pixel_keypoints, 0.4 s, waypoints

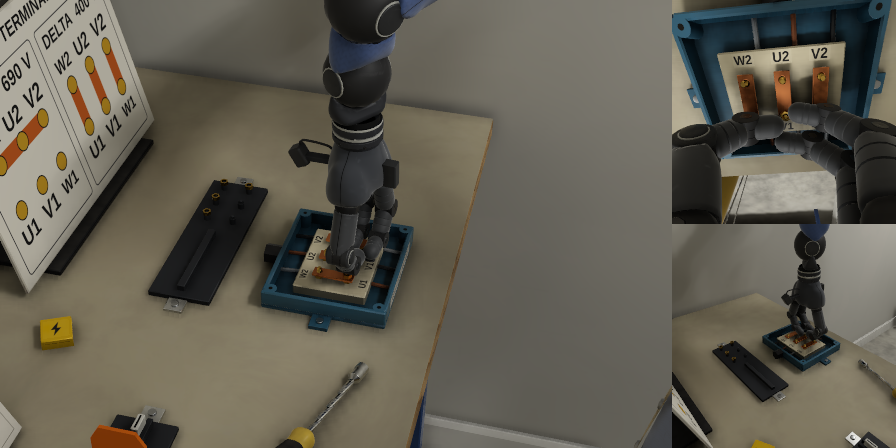R 29 43 1410, 2 81 59, 38 -55 74, 0, tips 0 -12 159, 15 13 161, -15 2 155. Base. Camera 1718, 2 -80 -60

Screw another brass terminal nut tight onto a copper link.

R519433500511556501526550495t500516490i500483490m500495498 B500500500
